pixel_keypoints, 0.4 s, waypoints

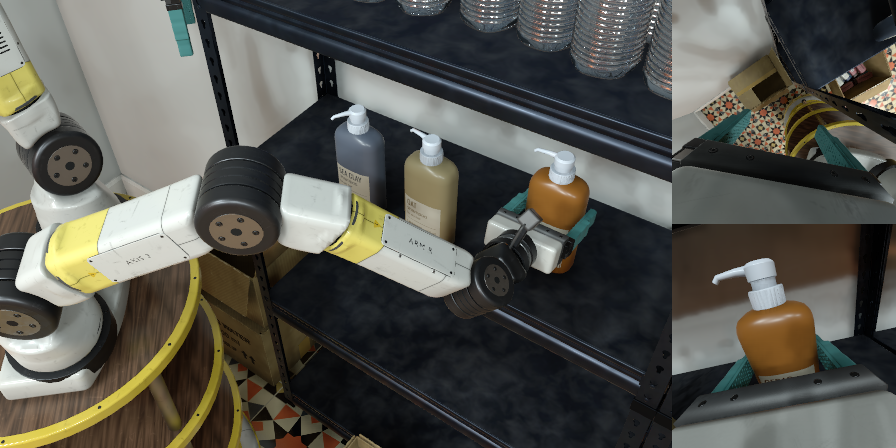R 360 -28 1145, 63 -44 64, 78 40 -49, 90. L -285 -365 1359, 7 71 70, 11 69 -71, 110. Camera 931, -8 -71 -70

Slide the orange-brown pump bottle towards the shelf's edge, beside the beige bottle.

R661532495670463493727499497 L337133500350241500353190500
